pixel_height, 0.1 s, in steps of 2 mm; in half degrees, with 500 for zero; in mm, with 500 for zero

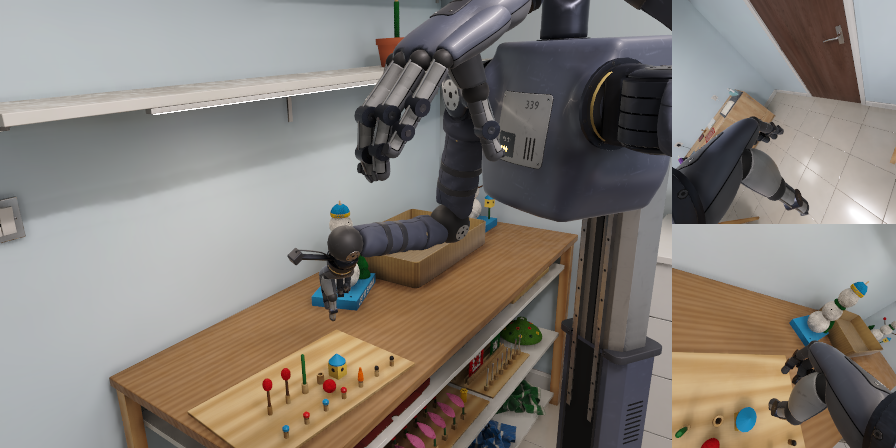R -42 575 1155, -3 100 -1, -20 1 98, 26, tips 15 18 124, 15 75 125, 6 43 74, -10 40 66, -21 39 60. L 78 90 463, 0 100 0, 95 0 32, 96, tips 15 12 123, 21 -106 124, 4 -106 125, -13 -107 122, -28 -104 102. Camera 1489, -1 30 95, 100 5 0

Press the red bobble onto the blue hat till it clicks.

R328330441500507498501t500500500i500500500m501500500r500500499l500500500 L433154699
